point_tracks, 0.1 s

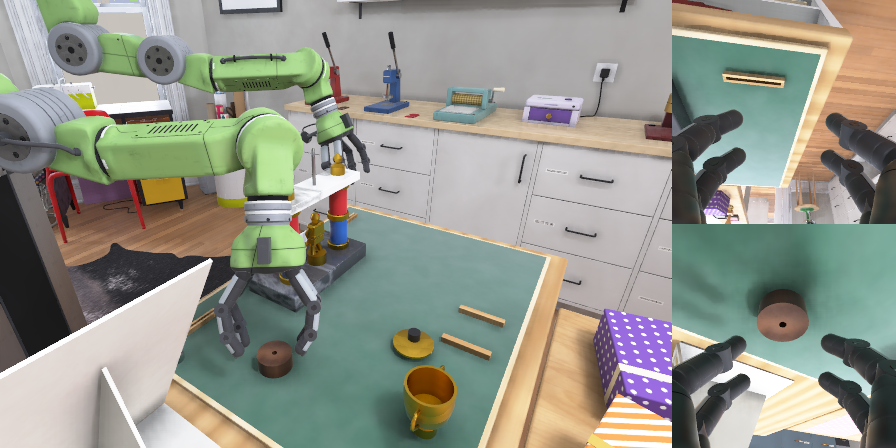R -83 149 507, 2 100 1, 100 -2 3, 61, tips 19 -38 147, 18 39 146, -18 38 146, -18 -39 146. L 38 -116 932, 39 89 22, 46 -40 79, 68, tips 18 42 146, 18 -42 146, -18 -42 147, -18 42 146. Base. Camera 424, -1 -90 -45
0: (268.1, 245.9, 0.506)
1: (238.6, 340.4, 0.506)
2: (302.1, 338.3, 0.508)
3: (0.019, -0.038, 0.147)
4: (0.018, 0.039, 0.146)
5: (-0.018, 0.038, 0.146)
6: (-0.018, -0.039, 0.146)
10: (331.0, 125.6, 0.905)
11: (358.9, 168.3, 0.966)
12: (342.8, 179.6, 0.897)
13: (0.018, 0.042, 0.146)
14: (0.018, -0.042, 0.146)
15: (-0.018, -0.042, 0.147)
16: (-0.018, 0.042, 0.146)
base: (0.000, 0.000, 0.000)

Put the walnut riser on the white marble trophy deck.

0: (267.9, 247.5, 0.507)
1: (238.9, 341.9, 0.507)
2: (302.1, 339.5, 0.509)
3: (0.018, -0.039, 0.146)
4: (0.018, 0.038, 0.146)
6: (-0.018, -0.038, 0.146)
10: (330.9, 125.6, 0.905)
11: (358.8, 168.3, 0.966)
12: (342.8, 179.6, 0.897)
16: (-0.018, 0.042, 0.147)
